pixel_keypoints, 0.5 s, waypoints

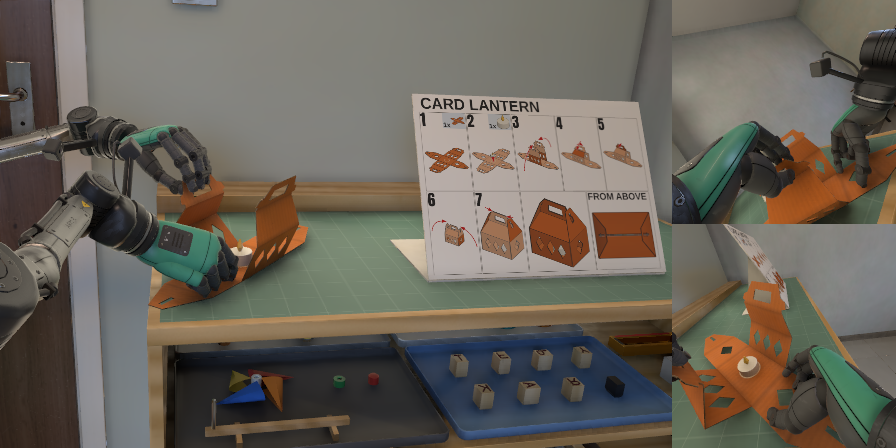R -185 69 942, 2 50 87, 99 9 -8, 32, tips 15 14 124, 15 79 125, 6 44 74, -10 40 66, -21 39 60. L -220 -57 993, 64 76 -5, -62 56 54, 5, tips 15 -35 124, 22 -54 125, 4 -54 125, -13 -54 122, -30 -55 110. Base. Camera 374, 6 -95 -30

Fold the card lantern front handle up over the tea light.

R353516502355574502387579502t495500499i500499501m500500499r500500499l500500501 L311356491350470517381413476t501543497i499467500m500466501r501467500l502464499 B500500500
